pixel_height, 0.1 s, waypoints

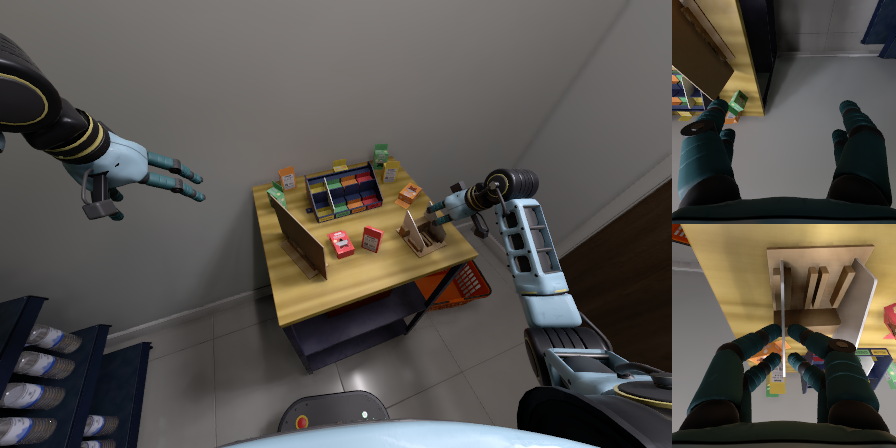R 287 499 451, -26 87 43, -89 -4 -45, 5, tips 19 -10 131, 19 11 131, -19 12 131, -19 -11 131. L -311 283 300, -6 94 34, -95 4 -30, 112, tips 19 66 131, 19 -66 131, -19 -66 131, -19 66 131. Base. Camera 575, 0 77 64, 100 0 0

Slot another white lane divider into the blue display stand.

R435214076500500500495t500505500i500494500m500494500r500506500 L156195292500500499500i500500500m500500500
